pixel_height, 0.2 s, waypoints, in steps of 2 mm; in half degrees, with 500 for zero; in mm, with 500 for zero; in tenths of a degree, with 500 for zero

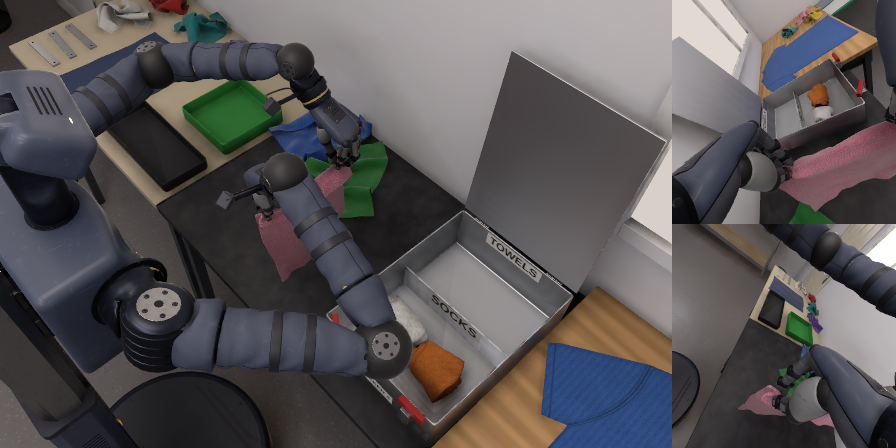R -151 947 768, 1 100 1, -47 0 88, 1, tips 14 32 125, 21 48 125, 8 49 126, -13 48 122, -28 49 110. L -10 949 895, -1 100 0, -83 0 56, 0, tips 11 -40 124, 19 -52 126, 4 -56 126, -13 -47 122, -27 -49 109. Base. Camera 2062, -1 79 61, 100 1 0

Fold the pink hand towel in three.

R263209557500500500499t504534485i498482491m497490495r500499500l500500500 L336160556500500500500t508467484i500517493m500512494r500499500l500500500 B500500500
